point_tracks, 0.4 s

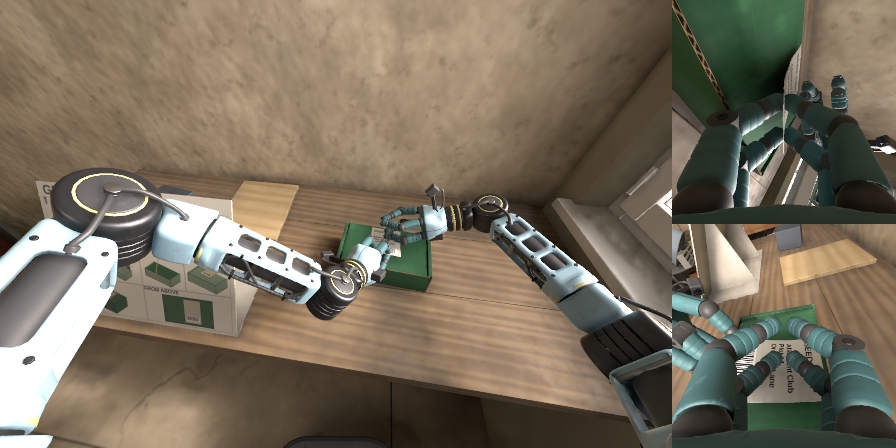R 131 7 621, -93 14 34, 22 -53 82, 4, tips 19 -10 131, 19 10 131, -19 10 131, -19 -9 131. L 104 65 590, 51 -22 83, 13 -94 -33, 0, tips 18 6 130, 19 -6 130, -19 -6 130, -19 6 130. Base. Head 0 45. Camera 560, 0 -70 -71
0: (438.6, 219.1, 0.581)
1: (387.0, 228.6, 0.611)
2: (387.4, 223.4, 0.631)
3: (0.019, -0.010, 0.131)
4: (0.019, 0.010, 0.131)
5: (-0.019, 0.010, 0.131)
6: (-0.019, -0.009, 0.131)
10: (356.7, 269.1, 0.490)
11: (379.4, 246.4, 0.587)
12: (377.9, 254.0, 0.594)
13: (0.018, 0.006, 0.130)
14: (0.019, -0.006, 0.130)
15: (-0.019, -0.006, 0.130)
16: (-0.019, 0.006, 0.130)
base: (0.000, 0.000, 0.000)
head: (0.001, 0.787)

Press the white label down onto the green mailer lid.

0: (435.8, 225.5, 0.596)
1: (385.6, 234.4, 0.627)
2: (386.1, 229.2, 0.647)
4: (0.019, 0.010, 0.132)
6: (-0.019, -0.010, 0.131)
10: (357.5, 263.7, 0.490)
11: (379.6, 247.4, 0.591)
12: (377.9, 255.2, 0.595)
13: (0.018, -0.002, 0.127)
14: (0.019, 0.013, 0.119)
15: (-0.019, 0.012, 0.120)
16: (-0.019, -0.012, 0.120)
